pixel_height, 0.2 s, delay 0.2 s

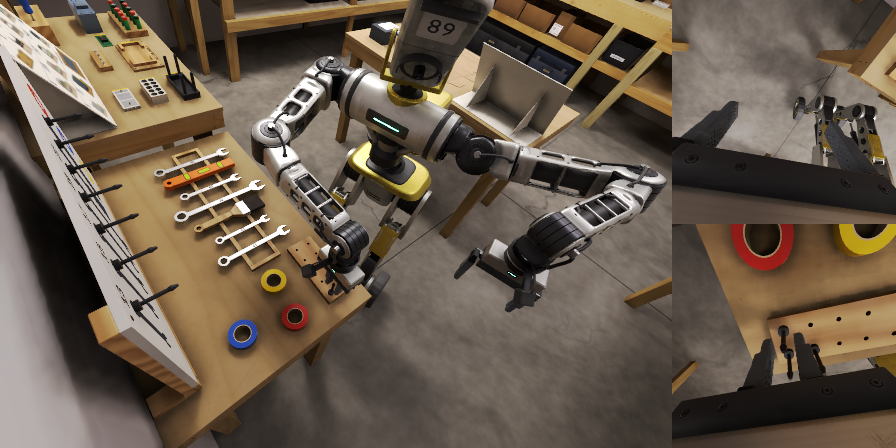R 105 698 338, 0 100 0, -64 0 77, 26. L 413 549 280, 0 100 0, -82 0 58, 110. Base. Camera 760, 12 79 60, 99 -16 0

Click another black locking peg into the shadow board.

R331288037500500500474 L483288212 B500500500
